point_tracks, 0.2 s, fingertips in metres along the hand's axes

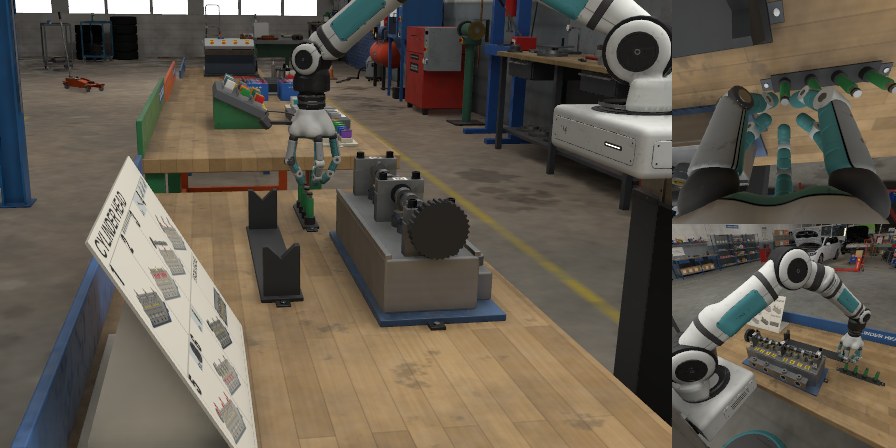R -54 -102 1723, -1 97 26, 79 -15 59, 34, tips 0 -25 147, 24 -8 147, 15 20 147, -15 20 147, -24 -8 147. Base. Camera 466, 1 -96 -26
0: (310.2, 120.7, 1.692)
1: (299.7, 177.5, 1.707)
2: (319.8, 174.7, 1.739)
3 thumb: (0.000, -0.025, 0.147)
4 index: (0.024, -0.008, 0.147)
5 middle: (0.015, 0.020, 0.147)
6 ring: (-0.015, 0.020, 0.147)
7 little: (-0.024, -0.008, 0.147)
base: (0.000, 0.000, 0.000)

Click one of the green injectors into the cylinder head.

0: (310.0, 125.6, 1.695)
1: (300.6, 182.1, 1.712)
2: (318.6, 179.5, 1.740)
3 thumb: (0.000, -0.020, 0.147)
4 index: (0.020, -0.006, 0.147)
5 middle: (0.012, 0.017, 0.147)
6 ring: (-0.013, 0.017, 0.147)
7 little: (-0.020, -0.006, 0.147)
